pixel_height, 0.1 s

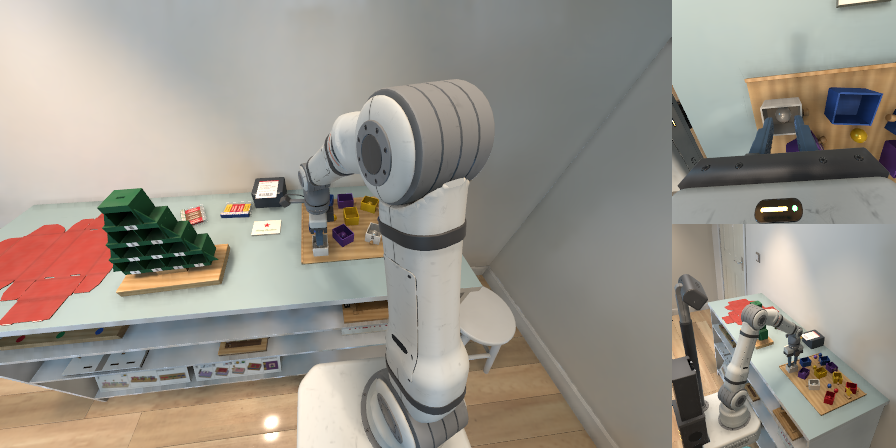R -52 523 484, 0 100 0, -9 0 100, 30. Base. Camera 584, 0 69 72, 100 0 0

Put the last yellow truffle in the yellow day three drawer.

R322222095500499500500 B500500500
